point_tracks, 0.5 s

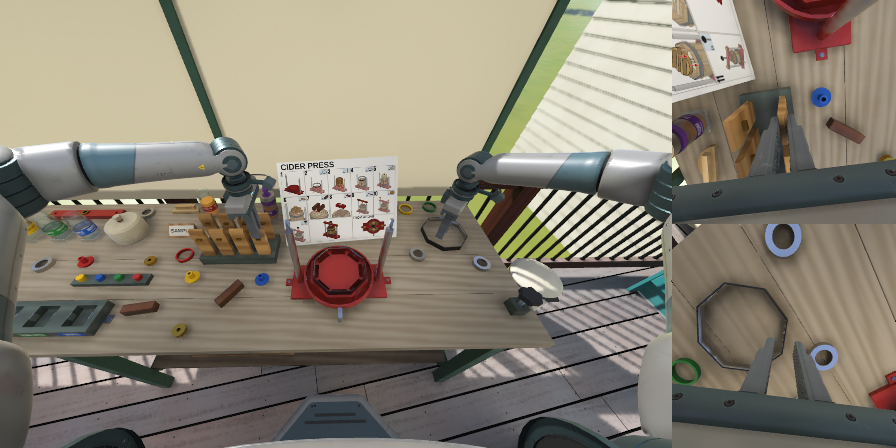R 371 28 782, 0 69 72, -65 55 -53, 28. L -245 26 696, 0 69 72, 2 72 -69, 11. Base. Head -1 46. Camera 666, 0 -69 -72
0: (454.5, 205.3, 0.695)
1: (443.9, 227.2, 0.795)
2: (438.5, 235.0, 0.770)
10: (244.9, 202.1, 0.610)
11: (255.0, 235.1, 0.686)
12: (257.3, 227.6, 0.707)
base: (0.000, 0.000, 0.000)
head: (-0.019, 0.804)

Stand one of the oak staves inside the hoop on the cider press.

10: (240.4, 190.5, 0.581)
11: (252.0, 224.9, 0.661)
12: (253.6, 220.1, 0.675)
